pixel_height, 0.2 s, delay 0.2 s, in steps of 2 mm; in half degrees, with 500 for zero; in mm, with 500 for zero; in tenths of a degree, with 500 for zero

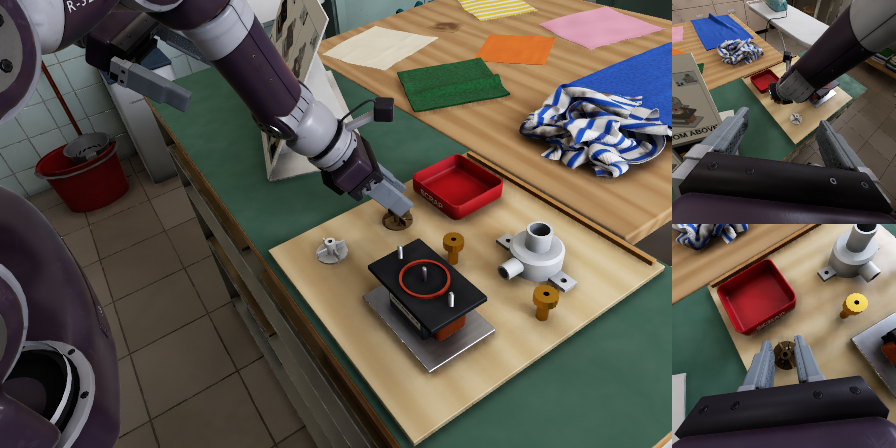R 30 458 578, 60 79 9, 15 0 -99, 30. L -214 246 605, 82 56 -14, -23 8 -97, 94. Base. Camera 1393, -9 65 76, 99 14 0

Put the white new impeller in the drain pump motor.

R359199481499476503500 L196075574500500500500 B500500500
